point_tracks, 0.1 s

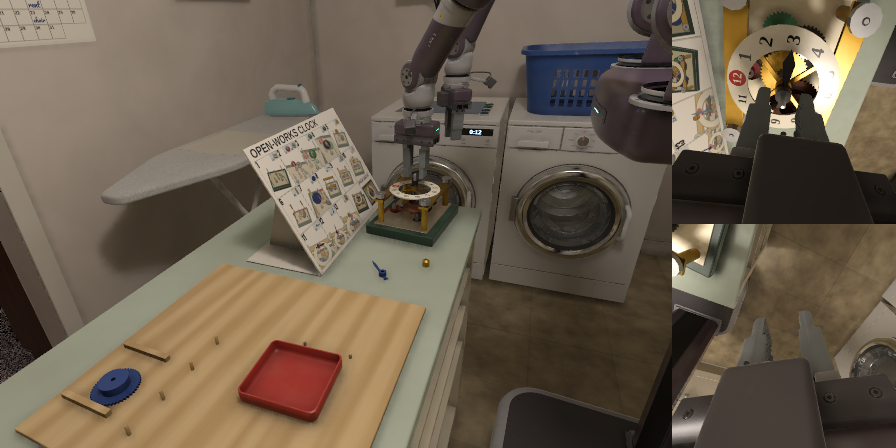R 322 -248 1123, 6 90 44, -15 -43 89, 29. L 193 -127 993, 5 89 45, 86 19 -48, 27. Base. Camera 478, -6 -89 -44
0: (455.1, 87.4, 1.070)
1: (455.7, 135.0, 1.101)
2: (448.4, 130.8, 1.145)
10: (416.2, 121.5, 0.939)
11: (423.7, 172.3, 0.982)
12: (405.4, 169.8, 1.004)
base: (0.000, 0.000, 0.000)

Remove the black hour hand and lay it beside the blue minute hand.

0: (454.9, 87.5, 1.070)
1: (455.6, 135.0, 1.100)
2: (448.2, 130.9, 1.144)
10: (415.7, 128.9, 0.946)
11: (423.2, 178.9, 0.989)
12: (405.1, 176.3, 1.011)
